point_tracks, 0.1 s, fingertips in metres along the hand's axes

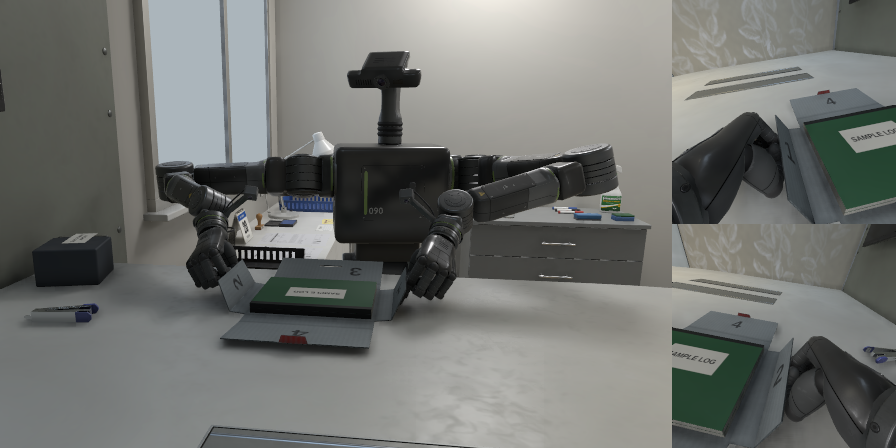R -189 125 989, 45 88 -13, -26 -1 -97, 0, tips 21 44 80, 18 48 125, 6 43 74, -10 40 66, -22 38 60. L 118 134 946, -54 84 0, 0 0 100, 0, tips 21 -44 80, 18 -46 124, 6 -43 74, -10 -40 67, -22 -38 60. Camera 346, 0 -98 -21
0: (205.7, 233.3, 1.005)
1: (235.4, 289.7, 0.998)
2: (230.6, 290.9, 0.979)
3 thumb: (0.021, 0.044, 0.080)
4 index: (0.018, 0.048, 0.125)
5 middle: (0.006, 0.043, 0.074)
6 ring: (-0.010, 0.040, 0.066)
7 little: (-0.022, 0.038, 0.060)
10: (437.5, 241.3, 0.946)
11: (400.6, 297.4, 0.956)
12: (401.9, 299.0, 0.936)
13 thumb: (0.021, -0.044, 0.080)
14 index: (0.018, -0.046, 0.124)
15 middle: (0.006, -0.043, 0.074)
16 ring: (-0.010, -0.040, 0.067)
17 little: (-0.022, -0.038, 0.060)

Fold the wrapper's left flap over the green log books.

0: (214.6, 226.9, 1.000)
1: (242.1, 284.8, 0.995)
2: (237.5, 285.9, 0.976)
3 thumb: (0.021, 0.044, 0.081)
4 index: (0.017, 0.048, 0.125)
5 middle: (0.007, 0.044, 0.074)
6 ring: (-0.010, 0.040, 0.067)
7 little: (-0.022, 0.039, 0.061)
10: (427.7, 234.3, 0.947)
11: (393.6, 292.1, 0.957)
12: (394.7, 293.5, 0.937)
14 index: (0.017, -0.049, 0.125)
15 middle: (0.006, -0.044, 0.075)
